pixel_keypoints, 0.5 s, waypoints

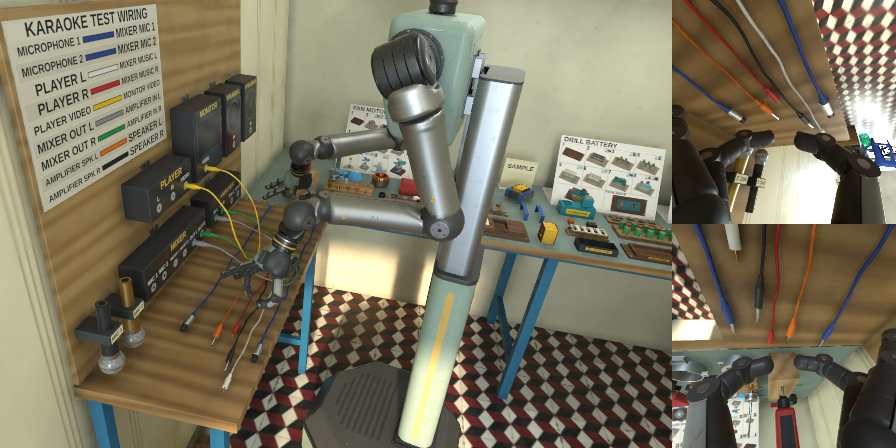R -139 -88 1648, -15 56 82, -99 -15 -8, 20, tips 0 -20 129, 23 102 129, 0 18 130, -23 101 131. L -198 185 1144, -48 87 11, 70 45 -55, 20, tips 0 20 129, 23 -103 129, 0 -18 131, -23 -103 129. Base. Camera 821, 9 -87 -48

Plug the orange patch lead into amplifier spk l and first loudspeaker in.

R462428498464462498455460499t500500500i500501500m500500500r500502498 L440551498421620500413610496t500500500i500500500m500500500r500500500 B498501500
